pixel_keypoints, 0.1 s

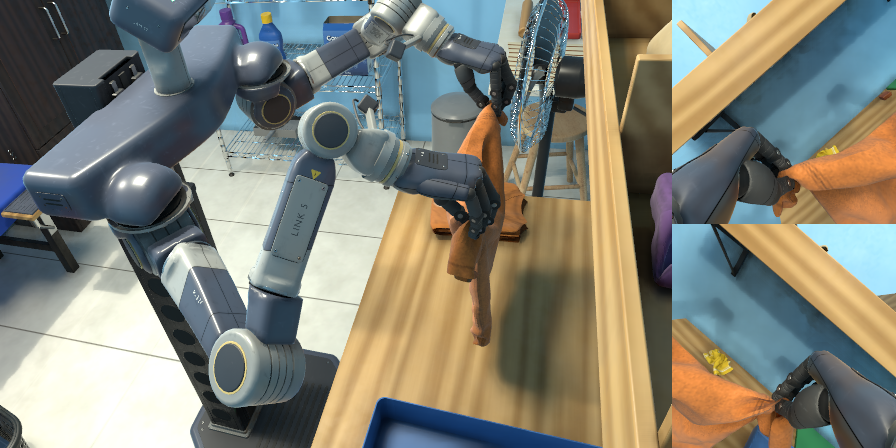R 184 -8 758, 45 70 56, 88 -26 -39, 0, tips 12 41 124, 22 50 125, 4 54 125, -13 47 122, -27 49 109. L 270 -200 964, 42 78 47, -78 5 62, 0, tips 14 -39 125, 21 -53 126, 3 -54 125, -13 -47 121, -28 -49 109. Base. Camera 922, -12 -75 -65

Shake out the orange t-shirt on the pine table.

R603387499t508539478i495477488m501489495r500501500l500500500 L634227499650326499661323499t507459477i497525487m502510495r500500500l500500500 B500500500
